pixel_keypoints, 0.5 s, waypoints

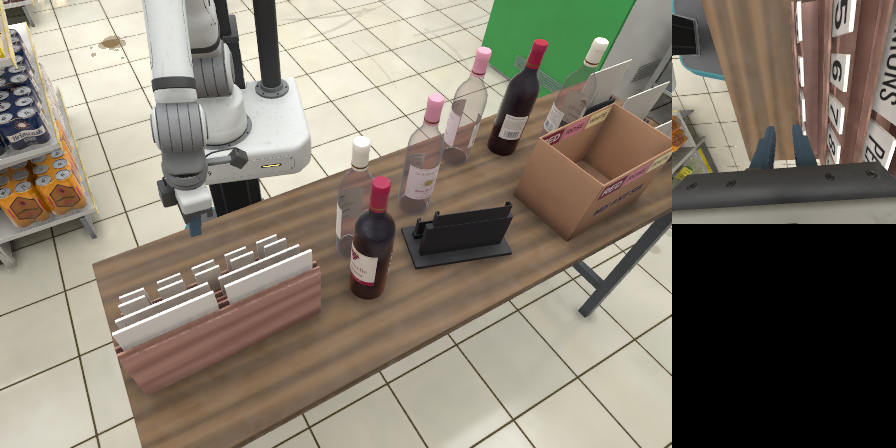R -260 0 849, -15 63 76, 46 73 -51, 20. Camera 822, 2 -64 -77

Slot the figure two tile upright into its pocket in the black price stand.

R348473511358525512366548512
